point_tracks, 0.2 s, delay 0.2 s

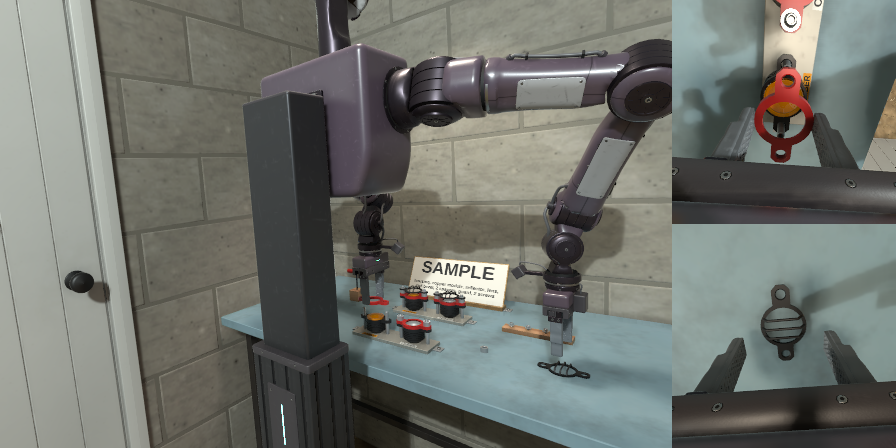R 480 252 822, 7 99 11, 67 -13 73, 74. L 103 203 1078, 7 99 11, -66 13 -74, 55. Base. Camera 439, -7 -99 -11
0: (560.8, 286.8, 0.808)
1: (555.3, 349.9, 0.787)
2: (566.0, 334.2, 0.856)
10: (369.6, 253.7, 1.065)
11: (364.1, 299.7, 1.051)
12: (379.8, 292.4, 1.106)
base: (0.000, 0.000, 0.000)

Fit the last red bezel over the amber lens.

0: (561.2, 295.5, 0.810)
1: (555.8, 358.7, 0.789)
2: (566.5, 342.3, 0.857)
10: (370.9, 257.6, 1.064)
11: (365.9, 303.4, 1.052)
12: (380.6, 296.4, 1.104)
